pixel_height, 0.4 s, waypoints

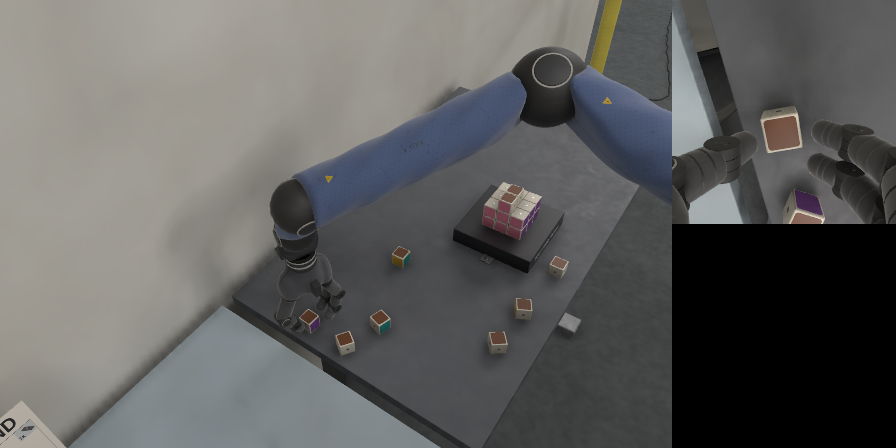R -128 969 728, 0 100 4, 81 -2 58, 42, tips 0 -33 177, 15 31 178, -15 31 178. Base. Camera 1013, -6 70 72, 100 8 0

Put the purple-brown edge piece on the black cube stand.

R311319031500500500481t500510499i500491500m500493500 B500500500
